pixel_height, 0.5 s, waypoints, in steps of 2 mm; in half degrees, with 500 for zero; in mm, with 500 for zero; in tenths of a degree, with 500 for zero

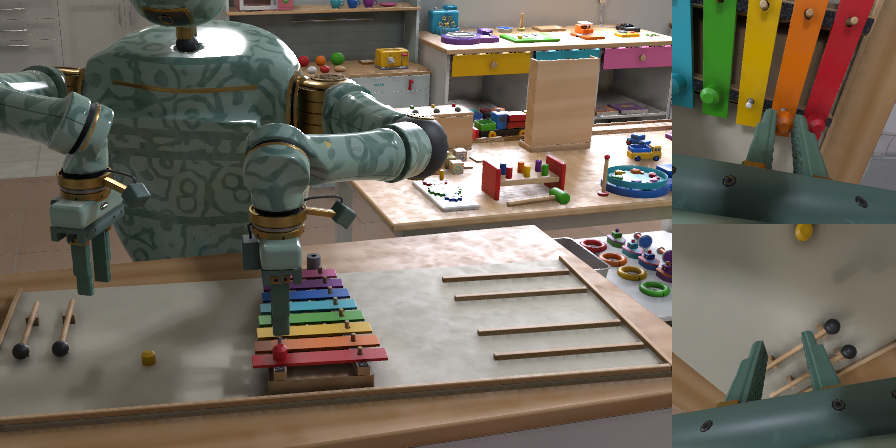R -323 498 1125, 0 100 0, -25 0 -97, 36. L -68 515 1038, 0 100 0, 13 0 -99, 17. Base. Camera 1456, 0 35 94, 100 0 0

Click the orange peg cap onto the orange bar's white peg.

R093278480500499501500 L279330463500500500483 B500500500
